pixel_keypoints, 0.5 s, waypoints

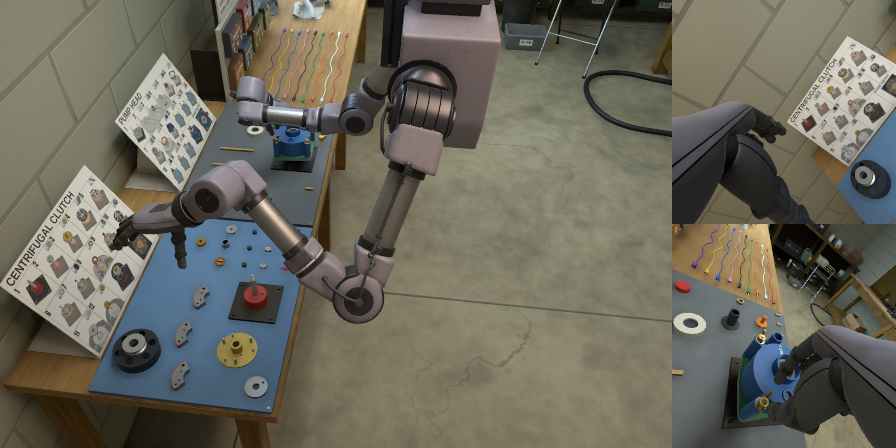R -193 -304 1809, 0 71 71, 58 -58 58, 10, tips 14 29 125, 22 64 125, 5 44 71, -11 41 63, -27 38 58. L -349 51 1095, -29 79 54, 91 40 -10, 96, tips 15 12 123, 26 -105 124, 5 -106 125, -16 -106 122, -40 -102 103. Base. Camera 1213, 0 -71 -70

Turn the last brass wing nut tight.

R436308500436360500442353500t500500500i500500500m500500503r500500503l500500501 L327463500 B484492500
